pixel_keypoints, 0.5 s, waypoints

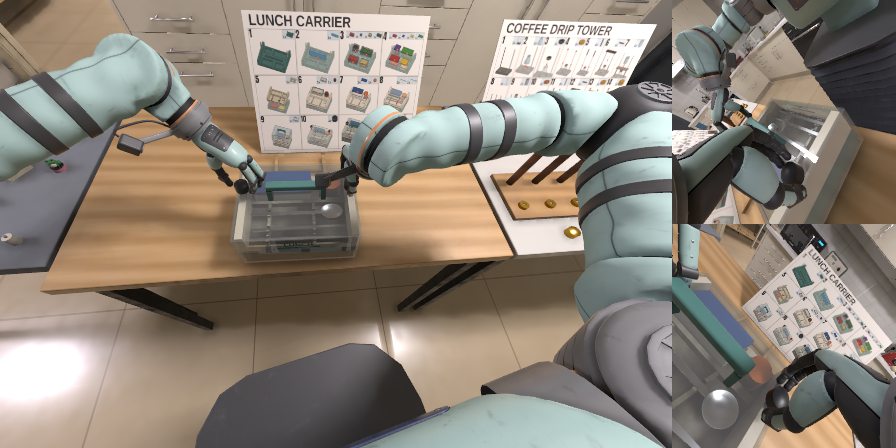R 26 -82 493, -6 51 86, -12 -86 50, 33, tips 13 17 104, 18 62 105, 3 62 105. L -179 -74 471, -7 51 86, -97 -22 5, 33, tips 13 -16 104, 18 -62 105, 3 -61 105. Base. Camera 507, 6 -50 -86

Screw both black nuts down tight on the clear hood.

R521362494524442518502432475t500500500i500500500m500501500 L385361500394449477415429525t500499500i500501500m500500500 B500500500
